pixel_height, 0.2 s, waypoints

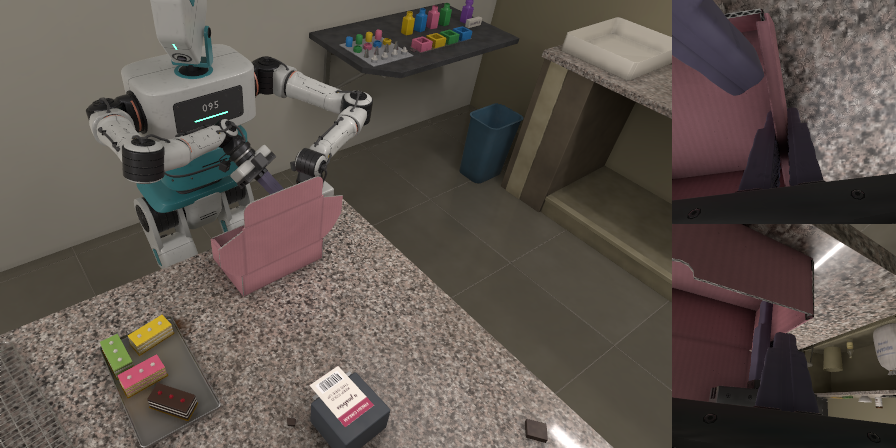R -72 938 1112, 70 63 -33, 48 -7 88, 0. L -16 1018 1065, 0 100 0, 80 0 61, 8. Base. Camera 1044, 4 67 74, 100 -6 0

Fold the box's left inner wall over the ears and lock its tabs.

R292203102499498498500 L307237026500500500492 B500500500
